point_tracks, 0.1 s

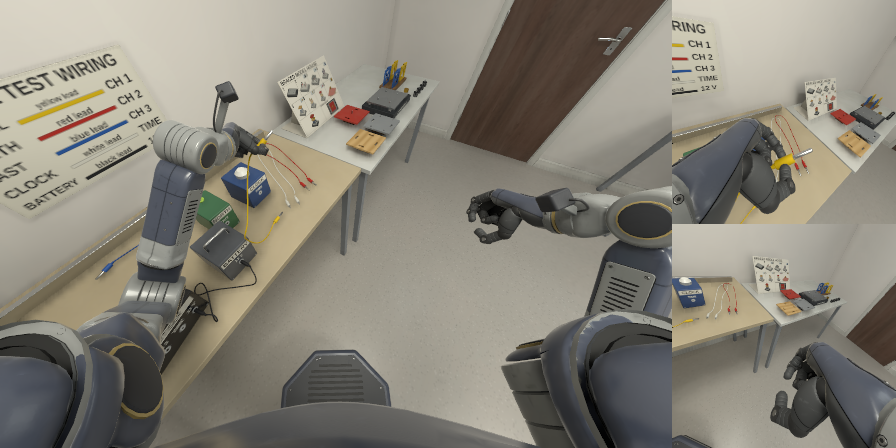R 292 9 480, -34 55 76, -2 -82 58, 9, tips 18 30 106, 18 64 108, 6 43 74, -10 40 66, -22 39 60. L -185 -198 574, 55 3 83, 64 63 -45, 2, tips 17 -34 106, 18 -57 108, 6 -45 63, -10 -43 56, -22 -42 51. Base. Camera 701, 0 -58 -81
0: (526.9, 190.3, 0.388)
1: (473.6, 232.9, 0.472)
2: (468.7, 221.8, 0.488)
3: (0.018, 0.030, 0.106)
4: (0.018, 0.064, 0.108)
5: (0.006, 0.043, 0.074)
6: (-0.010, 0.040, 0.066)
7: (-0.022, 0.039, 0.060)
10: (216.2, 127.9, 0.475)
11: (264.9, 147.6, 0.570)
12: (260.7, 143.7, 0.579)
13: (0.017, -0.034, 0.106)
14: (0.018, -0.057, 0.108)
15: (0.006, -0.045, 0.063)
16: (-0.010, -0.043, 0.056)
17: (-0.022, -0.042, 0.051)
base: (0.000, 0.000, 0.000)

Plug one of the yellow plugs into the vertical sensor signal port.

0: (526.9, 190.2, 0.388)
1: (473.7, 232.9, 0.471)
2: (468.7, 221.7, 0.488)
3: (0.018, 0.029, 0.106)
7: (-0.021, 0.039, 0.059)
10: (197.7, 100.7, 0.432)
11: (255.9, 124.6, 0.521)
12: (252.4, 120.8, 0.531)
13: (0.018, -0.042, 0.102)
14: (0.019, -0.049, 0.104)
